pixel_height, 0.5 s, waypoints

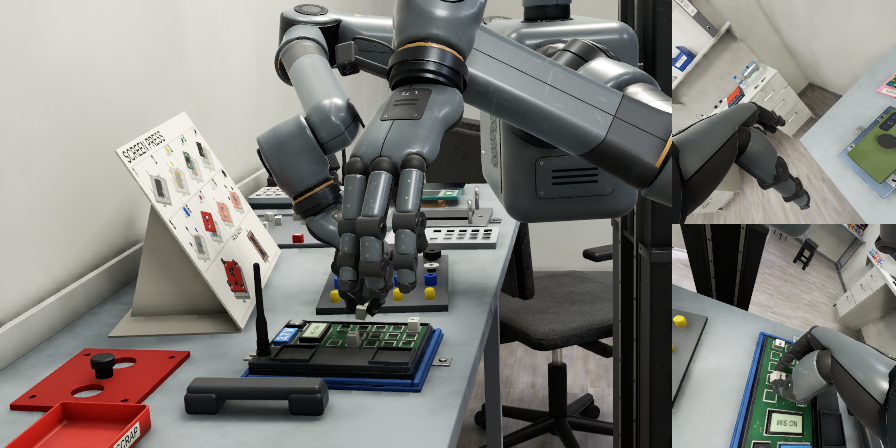R 8 403 1256, -9 98 18, 83 18 -52, 1, tips 17 33 124, 24 57 125, 6 44 70, -13 40 62. L 31 212 783, 1 100 -2, 41 1 91, 96, tips 17 13 122, 29 -106 123, 6 -107 125, -18 -107 121. Base. Camera 460, -1 23 97, 100 6 0

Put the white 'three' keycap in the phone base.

R362315042499502501499t501503499i500496499m500500501r500500501 L391254248t500500500 B500500500
